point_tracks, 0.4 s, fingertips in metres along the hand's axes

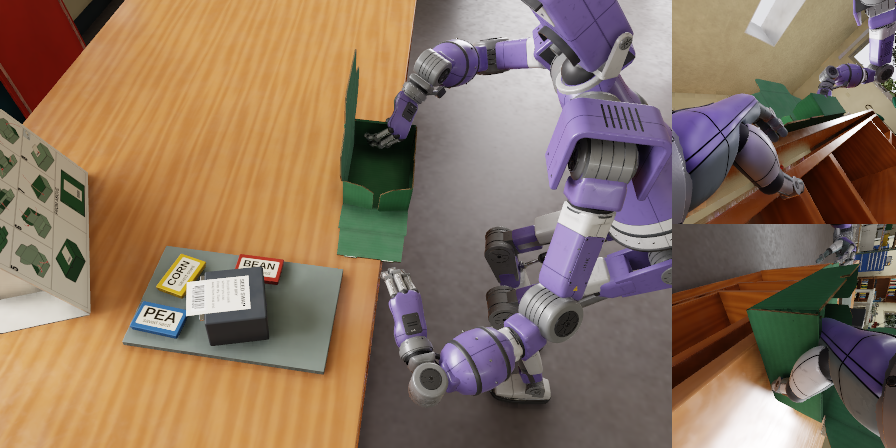R 98 -213 1523, -72 31 62, -3 88 -48, 3, tips 17 37 124, 21 57 126, 4 54 125, -12 49 121. L 131 141 1283, -23 -31 92, 10 93 34, 62, tips 15 -8 124, 21 -85 125, 4 -86 125, -12 -86 122. Base. Camera 1737, 2 -68 -73
0: (412.0, 117.9, 1.449)
1: (373.8, 134.4, 1.529)
2: (373.9, 141.8, 1.518)
3 thumb: (0.017, 0.037, 0.124)
4 index: (0.021, 0.057, 0.126)
5 middle: (0.004, 0.054, 0.125)
6 ring: (-0.012, 0.049, 0.121)
10: (417.0, 315.4, 1.172)
11: (398.1, 307.0, 1.297)
12: (395.5, 272.2, 1.269)
13 thumb: (0.015, -0.008, 0.124)
14 index: (0.021, -0.085, 0.125)
15 middle: (0.004, -0.086, 0.125)
16 ring: (-0.012, -0.086, 0.122)
base: (0.000, 0.000, 0.000)

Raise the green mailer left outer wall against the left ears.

0: (411.8, 119.7, 1.455)
1: (373.5, 136.1, 1.533)
2: (373.5, 142.5, 1.524)
3 thumb: (0.014, 0.072, 0.105)
4 index: (0.019, 0.034, 0.115)
5 middle: (0.005, 0.045, 0.120)
6 ring: (-0.012, 0.045, 0.119)
10: (418.3, 296.4, 1.191)
11: (399.7, 291.4, 1.316)
12: (396.9, 256.4, 1.290)
13 thumb: (0.015, -0.009, 0.124)
14 index: (0.022, -0.085, 0.125)
